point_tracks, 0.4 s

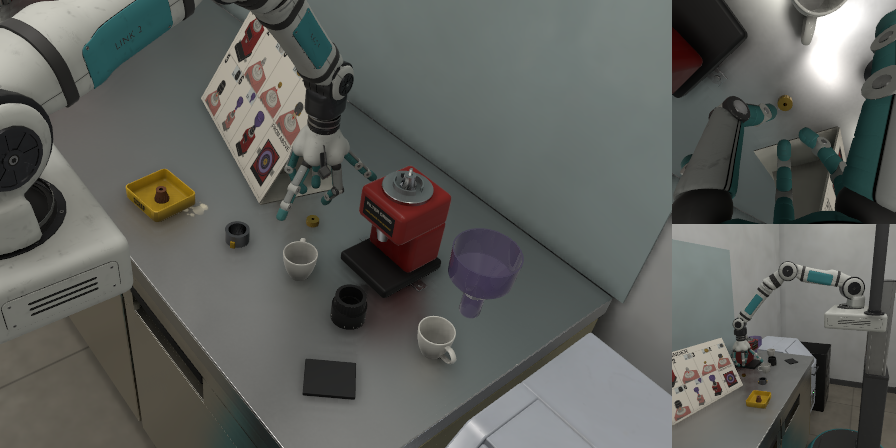R -37 -65 1414, -10 75 65, -63 -55 54, 38, tips 0 -27 147, 113 -36 129, 16 22 146, -16 22 147, -111 -36 131. Base. Camera 975, 9 -75 -66
0: (321.1, 138.6, 1.336)
1: (325.0, 197.5, 1.399)
2: (306.8, 181.9, 1.430)
3: (0.000, -0.027, 0.147)
4: (0.113, -0.036, 0.129)
5: (0.016, 0.022, 0.146)
6: (-0.016, 0.022, 0.147)
7: (-0.111, -0.036, 0.131)
base: (0.000, 0.000, 0.000)

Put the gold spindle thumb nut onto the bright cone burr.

0: (317.3, 157.7, 1.365)
1: (320.6, 214.5, 1.428)
2: (304.8, 198.1, 1.461)
5: (0.015, 0.022, 0.146)
7: (-0.113, -0.037, 0.129)
